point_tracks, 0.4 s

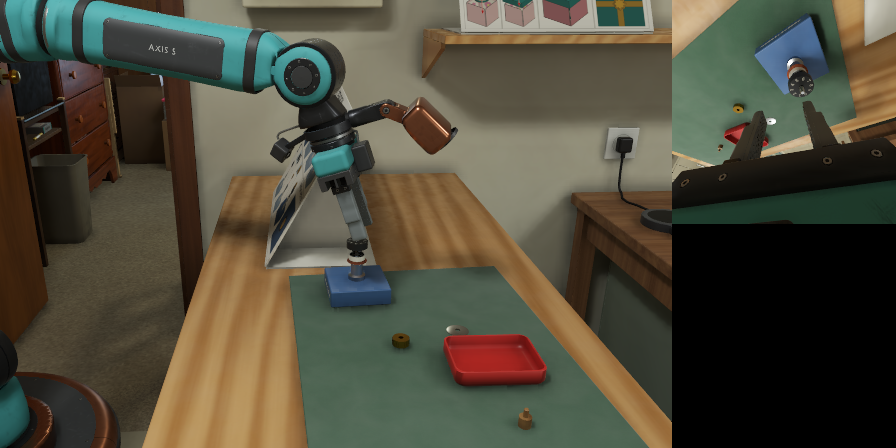R 35 1 904, 31 91 28, 18 -34 92, 46. Base. Camera 450, 0 -94 -35
0: (333.4, 144.5, 0.871)
1: (356.2, 231.7, 0.874)
2: (363.1, 215.8, 0.935)
base: (0.000, 0.000, 0.000)

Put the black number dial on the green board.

0: (320.6, 145.5, 0.904)
1: (346.0, 228.6, 0.905)
2: (352.6, 213.3, 0.967)
